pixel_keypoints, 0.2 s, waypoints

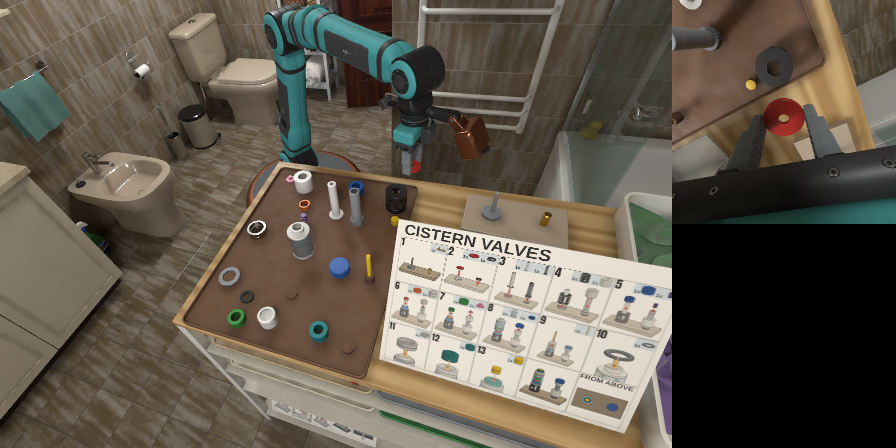R 183 -146 870, 11 66 74, 56 -66 50, 43. Base. Camera 737, -11 -66 -74

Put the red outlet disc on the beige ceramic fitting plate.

R577344500570418503579399497 B514559484
